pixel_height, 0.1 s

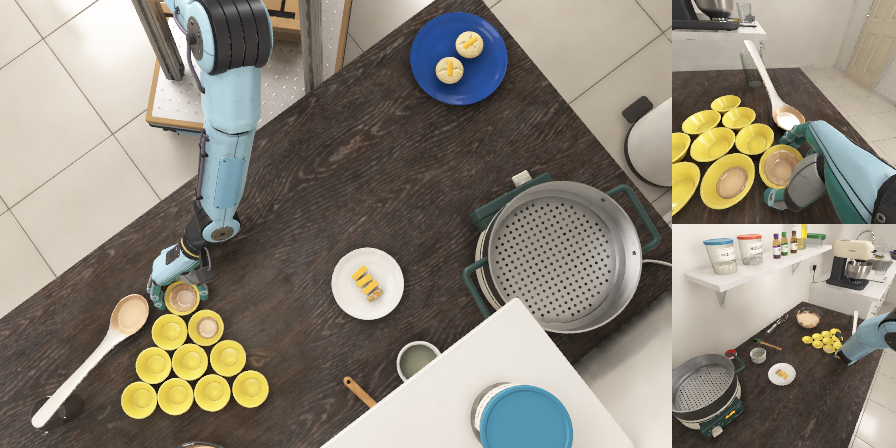R -333 1413 36, 8 84 -54, -99 0 -14, 62, tips 15 8 124, 24 89 126, 6 80 126, -10 40 66, -21 39 60. Camera 1434, -2 99 13, 100 2 0

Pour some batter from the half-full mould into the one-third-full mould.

R182296022500500500483t500506500i500498500m500500500r500500497l500500497
